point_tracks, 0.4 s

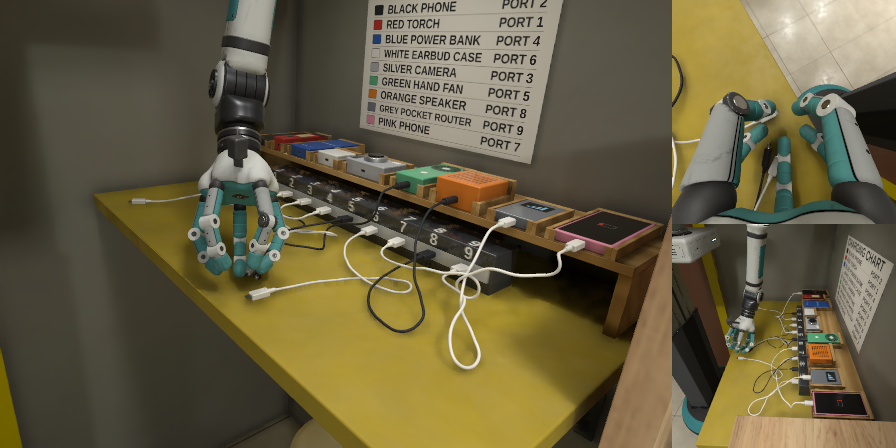R -125 50 602, 5 97 -25, -72 21 66, 42, tips 0 -29 146, 27 -9 146, 17 24 146, -17 23 146, -28 -9 146. Base. Camera 300, 5 -94 -34
0: (238.3, 174.3, 0.633)
1: (252.7, 257.3, 0.582)
2: (224.8, 264.9, 0.623)
3: (0.000, -0.029, 0.146)
4: (0.027, -0.009, 0.146)
5: (0.017, 0.024, 0.146)
6: (-0.017, 0.023, 0.146)
7: (-0.028, -0.009, 0.146)
base: (0.000, 0.000, 0.000)

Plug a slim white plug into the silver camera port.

0: (243.5, 178.9, 0.653)
1: (258.2, 259.6, 0.603)
2: (231.2, 266.8, 0.644)
4: (0.028, -0.009, 0.146)
